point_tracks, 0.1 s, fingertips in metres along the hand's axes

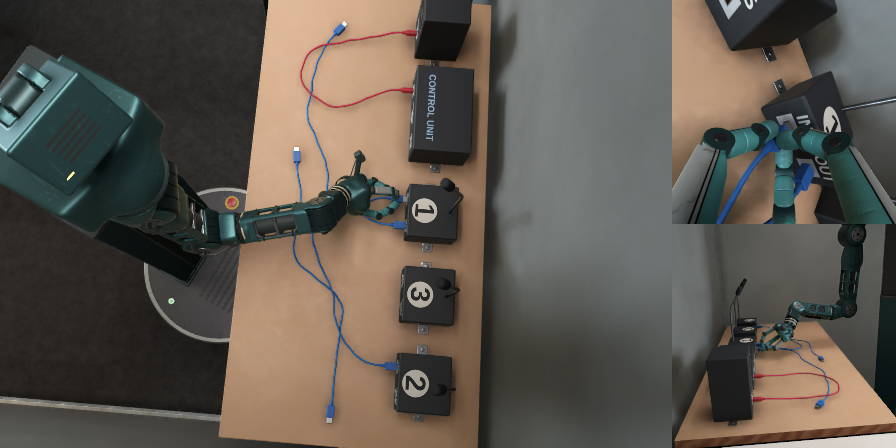R 144 -65 1485, 87 3 50, 33 72 -61, 5, tips 0 -15 152, 0 0 145, -15 8 153. Base. Camera 1487, 0 -21 -98
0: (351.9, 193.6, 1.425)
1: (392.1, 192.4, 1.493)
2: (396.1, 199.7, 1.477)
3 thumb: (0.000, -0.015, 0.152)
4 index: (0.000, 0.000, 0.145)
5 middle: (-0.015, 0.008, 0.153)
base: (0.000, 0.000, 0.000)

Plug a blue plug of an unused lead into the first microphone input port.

0: (354.9, 193.6, 1.426)
1: (395.4, 193.2, 1.491)
2: (398.6, 199.0, 1.479)
3 thumb: (0.000, 0.003, 0.143)
4 index: (-0.006, -0.004, 0.140)
5 middle: (0.009, -0.006, 0.137)
